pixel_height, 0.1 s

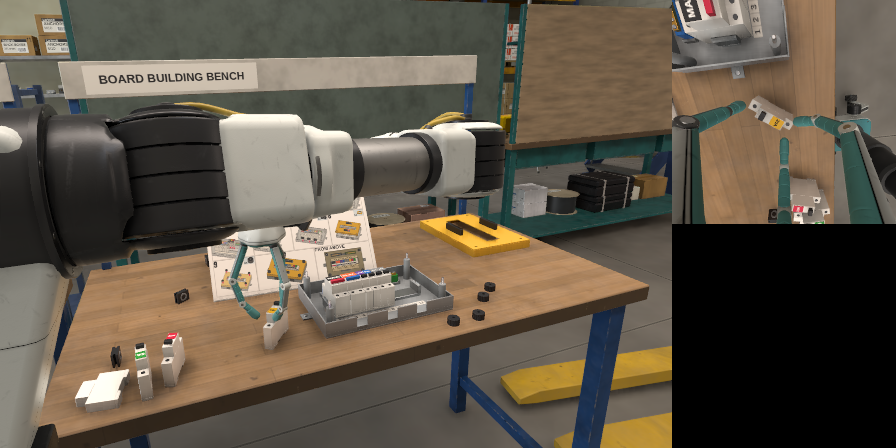R -143 420 775, 0 100 0, -27 0 -96, 65, tips 0 -72 200, 19 12 199, -19 12 200. Base. Camera 497, -1 30 95, 100 3 0

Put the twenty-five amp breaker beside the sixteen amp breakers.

R269315065500500500499t500499500i500500500m500500500 B500500500
